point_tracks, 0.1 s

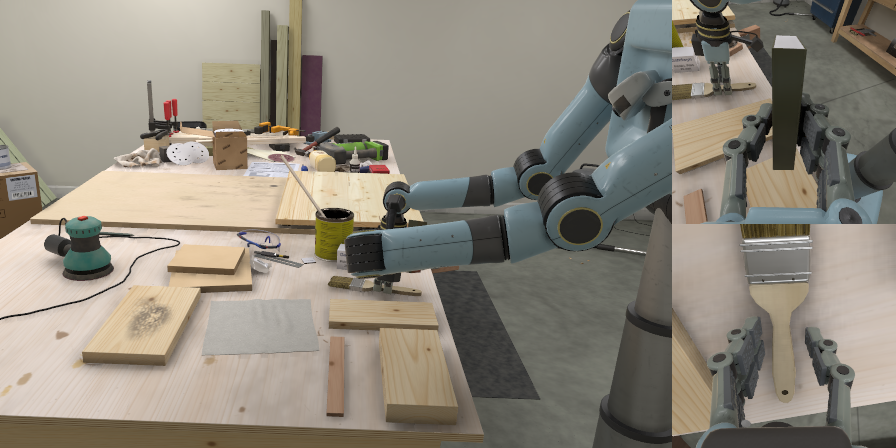R 121 152 1523, -11 93 35, 23 -32 92, 42. L 153 61 1183, 45 5 89, 88 12 -45, 18. Camera 660, 3 -94 -33
0: (390.3, 239.5, 1.482)
1: (381.4, 288.8, 1.495)
2: (385.2, 278.7, 1.552)
10: (391.1, 253.7, 1.076)
11: (423.2, 255.6, 1.175)
12: (404.6, 252.7, 1.192)

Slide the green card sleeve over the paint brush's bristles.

0: (390.7, 241.5, 1.483)
1: (381.6, 290.7, 1.496)
2: (385.4, 280.6, 1.553)
10: (391.0, 253.7, 1.076)
11: (421.2, 255.4, 1.176)
12: (406.6, 253.1, 1.190)
